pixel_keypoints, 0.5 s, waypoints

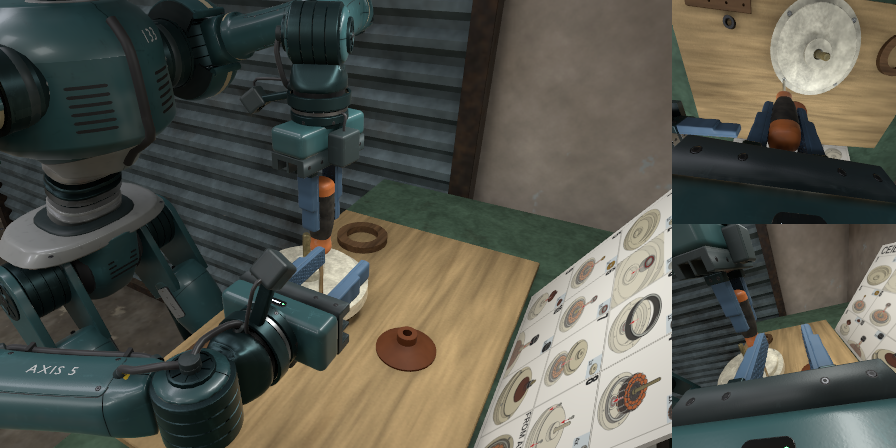R 2 46 522, 50 -42 75, 86 25 -44, 44. L -18 -12 598, 0 87 49, 61 -39 69, 29. Base. Camera 1318, 0 -87 -49

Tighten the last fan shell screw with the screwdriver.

R433660500 L483336497488474483482484512 B500500500
